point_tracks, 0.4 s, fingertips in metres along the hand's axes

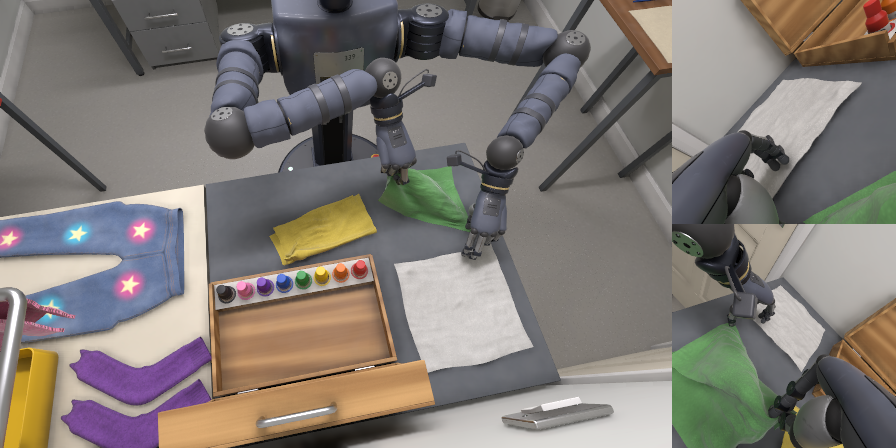R 143 -127 869, -1 38 93, 38 86 -35, 0, tips 10 48 121, 23 47 125, 6 64 123, -10 43 56, -22 42 51. L 325 36 906, -2 55 84, 20 -82 54, 65, tips 14 -8 124, 23 -88 125, 7 -88 125, -9 -40 66, -22 -39 59. Base. Camera 863, -1 -42 -91
0: (405.1, 138.9, 0.758)
1: (394.0, 165.5, 0.873)
2: (397.7, 172.3, 0.866)
3 thumb: (0.010, 0.048, 0.121)
4 index: (0.023, 0.047, 0.125)
5 middle: (0.006, 0.064, 0.123)
6 ring: (-0.010, 0.043, 0.056)
7 little: (-0.022, 0.042, 0.051)
10: (485.1, 209.4, 0.806)
11: (467.7, 223.4, 0.929)
12: (467.4, 252.7, 0.883)
13 thumb: (0.014, -0.008, 0.124)
14 index: (0.023, -0.088, 0.125)
15 middle: (0.007, -0.088, 0.125)
16 ring: (-0.009, -0.040, 0.066)
17 little: (-0.022, -0.039, 0.059)
base: (0.000, 0.000, 0.000)

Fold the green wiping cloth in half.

0: (405.2, 141.7, 0.758)
1: (394.5, 168.7, 0.872)
2: (398.2, 175.5, 0.865)
3 thumb: (0.017, 0.057, 0.117)
4 index: (0.020, 0.037, 0.120)
5 middle: (0.006, 0.062, 0.123)
7 little: (-0.021, 0.041, 0.052)
10: (490.3, 215.1, 0.800)
11: (472.1, 228.6, 0.924)
12: (472.1, 258.3, 0.877)
16 ring: (-0.009, -0.040, 0.065)
17 little: (-0.021, -0.039, 0.059)
